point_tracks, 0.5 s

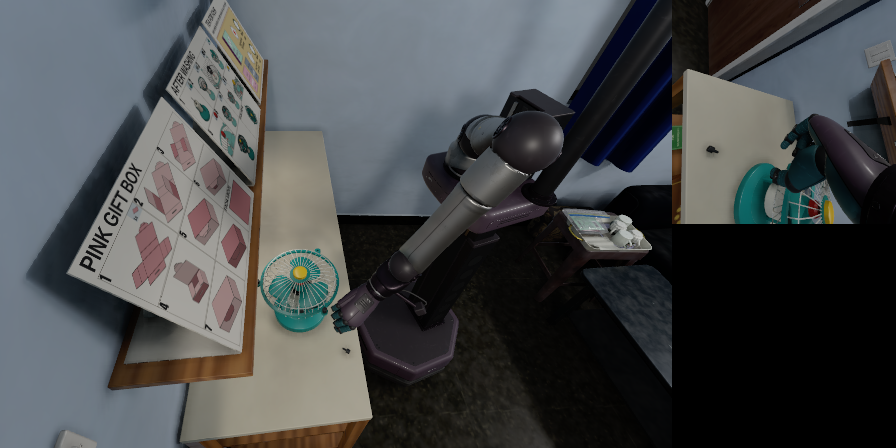R 19 254 842, -41 41 81, -61 54 -58, 19, tips 15 23 125, 15 70 125, 7 43 74, -10 41 66, -22 39 60. Base. Camera 957, 8 -68 -73
0: (364.1, 310.5, 0.744)
1: (346.5, 313.8, 0.854)
2: (337.6, 324.4, 0.831)
3: (0.015, 0.023, 0.125)
4: (0.015, 0.070, 0.125)
5: (0.007, 0.043, 0.074)
6: (-0.010, 0.041, 0.066)
7: (-0.022, 0.039, 0.060)
base: (0.000, 0.000, 0.000)

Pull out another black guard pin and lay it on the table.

0: (336.0, 285.5, 0.737)
1: (333.3, 300.8, 0.842)
2: (321.7, 309.0, 0.823)
3: (0.015, 0.022, 0.125)
5: (0.006, 0.043, 0.074)
6: (-0.010, 0.041, 0.065)
7: (-0.021, 0.039, 0.059)
